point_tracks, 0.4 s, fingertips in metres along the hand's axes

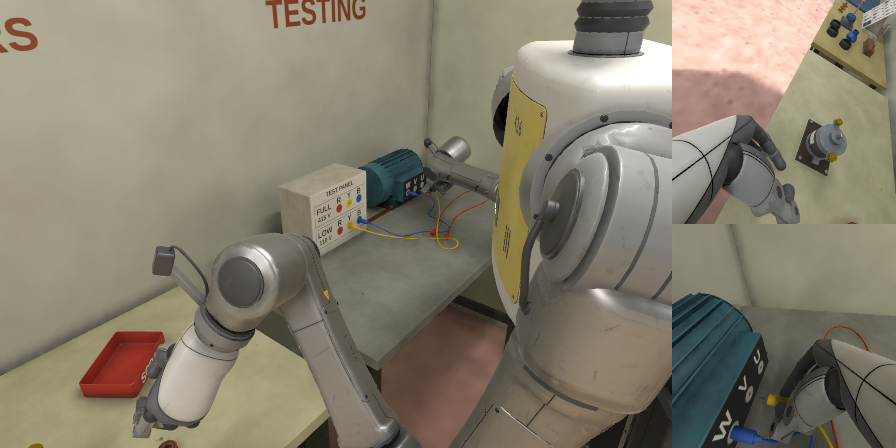R 300 -103 1540, -50 63 60, 68 -14 72, 0, tips 18 40 122, 19 62 125, 7 49 68, -11 46 60. L -229 200 570, -61 29 74, 14 -88 46, 9, tips 17 -33 122, 18 -69 123, 7 -47 80, -11 -44 71. Base. Camera 649, -4 -89 -45
0: (449.5, 166.3, 1.468)
1: (424.3, 192.0, 1.533)
2: (427.6, 191.5, 1.547)
3 thumb: (0.018, 0.040, 0.122)
4 index: (0.019, 0.062, 0.125)
5 middle: (0.007, 0.049, 0.068)
6 ring: (-0.011, 0.046, 0.060)
10: (183.1, 382.8, 0.481)
11: (151.0, 374.3, 0.577)
12: (143.3, 399.2, 0.563)
13 thumb: (0.017, -0.033, 0.122)
14 index: (0.018, -0.069, 0.123)
15 middle: (0.007, -0.047, 0.080)
16 ring: (-0.011, -0.044, 0.071)
base: (0.000, 0.000, 0.000)

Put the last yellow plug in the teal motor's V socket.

0: (446.0, 164.9, 1.476)
1: (420.8, 190.4, 1.540)
2: (424.1, 189.9, 1.555)
3 thumb: (0.020, 0.046, 0.120)
4 index: (0.019, 0.056, 0.122)
5 middle: (0.007, 0.048, 0.068)
10: (183.0, 382.8, 0.481)
11: (151.1, 374.2, 0.577)
12: (143.4, 399.3, 0.563)
15 middle: (0.007, -0.048, 0.079)
